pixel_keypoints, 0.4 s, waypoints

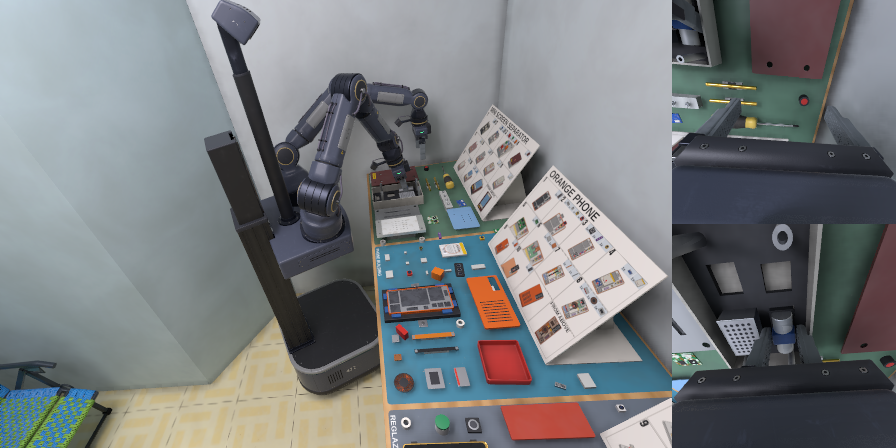R 291 -150 1384, 42 74 52, 4 -59 81, 32. L 369 -320 1446, 19 80 57, 4 -59 81, 110. Base. Camera 766, -19 -80 -57

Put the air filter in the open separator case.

R559396480 L582350500 B500500500
